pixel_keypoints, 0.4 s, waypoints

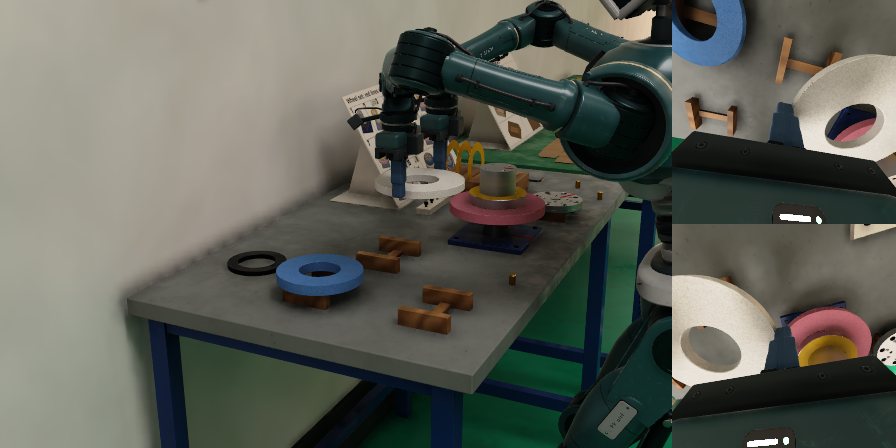R 218 -115 1806, 2 95 32, 50 -29 82, 0. L 120 -63 1645, 2 95 30, 47 -28 84, 0. Base. Camera 620, -3 -95 -31

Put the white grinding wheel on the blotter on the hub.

R633302507628388505632386505 L597322516598410517595414518 B500500500
